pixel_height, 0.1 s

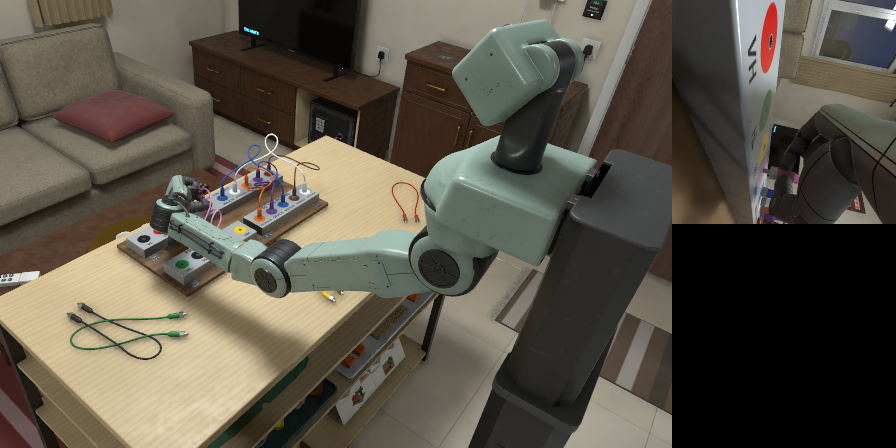R -299 859 1283, 58 43 69, -73 -12 68, 0, tips 22 41 129, 25 66 131, 8 55 76, -13 52 67. Base. Camera 931, 5 58 81, 100 -9 0

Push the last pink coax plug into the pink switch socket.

R204198070500500500501t501506497i501494497m500500500r500500500 B500500500
